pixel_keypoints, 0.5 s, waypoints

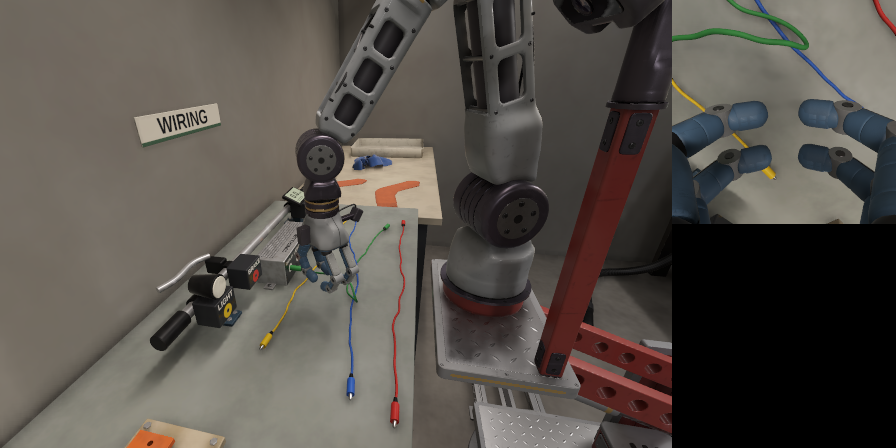R -18 114 640, 4 90 43, 64 31 -71, 20, tips 18 -18 131, 18 18 131, -18 18 131, -18 -18 131. Base. Camera 469, -3 -91 -42

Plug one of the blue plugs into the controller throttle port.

R502550330492639332517645355t500500500i500500500m500500500r500500500 B500500500
